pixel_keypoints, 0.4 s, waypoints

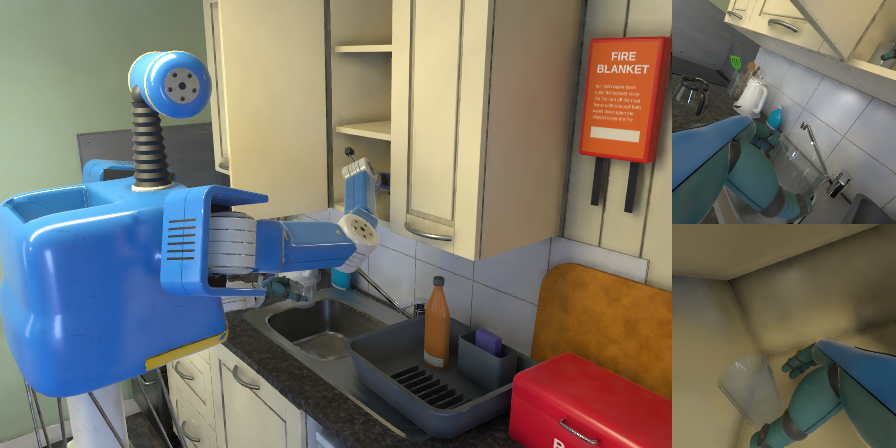R 115 -100 1717, -23 26 94, 96 -9 26, 86, tips 15 -4 125, 21 97 126, 4 97 125. L -98 192 1622, 92 26 28, 21 27 -94, 62, tips 16 -8 124, 21 -86 125, 4 -85 125. Base. Camera 1766, -2 -96 -28

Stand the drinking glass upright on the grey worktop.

R546424519516447517551443519t500500500i500500500m500500500 L423586500465608504462594496t502480498i500513499m500507499 B500500500
